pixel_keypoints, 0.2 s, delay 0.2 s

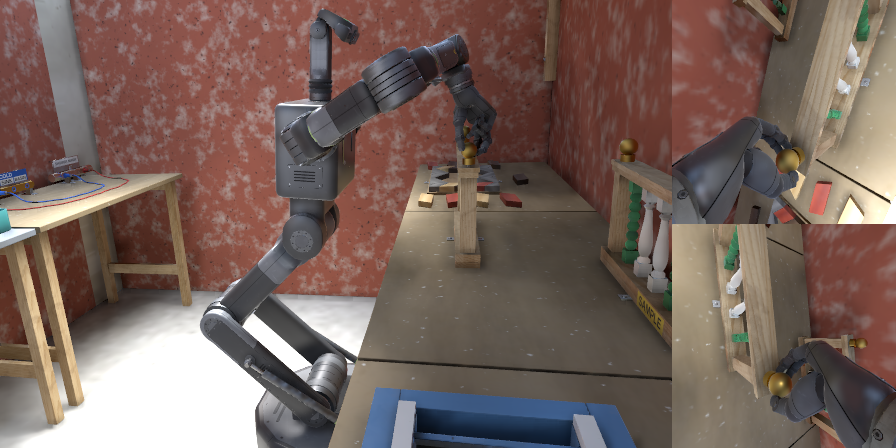R 316 -179 1206, -14 98 -17, 85 20 49, 31, tips 14 23 124, 24 69 126, 6 68 125, -10 43 56, -22 42 51. L 399 -290 1577, -3 72 69, -74 -49 47, 30, tips 16 -23 124, 24 -68 125, 6 -69 125, -10 -43 57, -22 -42 52. Base. Camera 1267, -6 -96 -27

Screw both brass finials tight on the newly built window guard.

R655316468625382516639391485t503510498i499495499m500498499r500500500l501499500 L618309510625356503628363500t499488497i499507498m500505498r500500500l500500499 B500500500
